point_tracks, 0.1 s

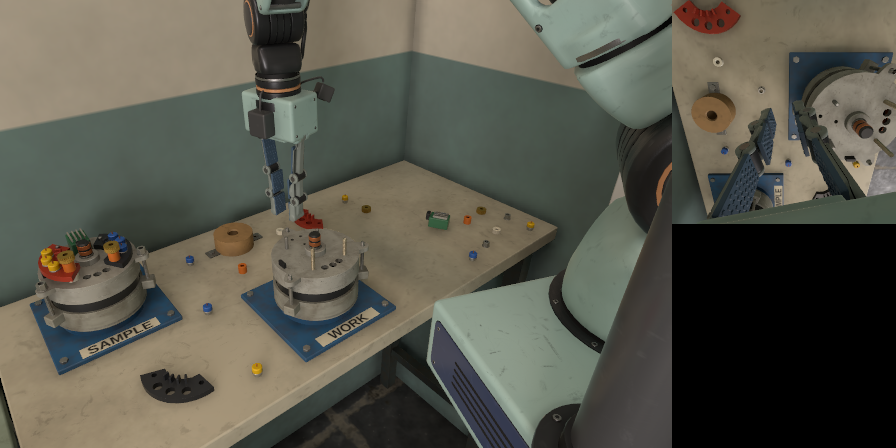R -79 -33 788, 1 86 52, 81 29 -50, 25. Base. Camera 513, 0 -86 -52
0: (280.8, 131.8, 0.726)
1: (275.3, 198.9, 0.799)
2: (296.7, 206.6, 0.776)
base: (0.000, 0.000, 0.000)

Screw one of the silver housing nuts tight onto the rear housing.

0: (275.4, 152.0, 0.770)
1: (267.5, 215.4, 0.838)
2: (292.1, 219.5, 0.826)
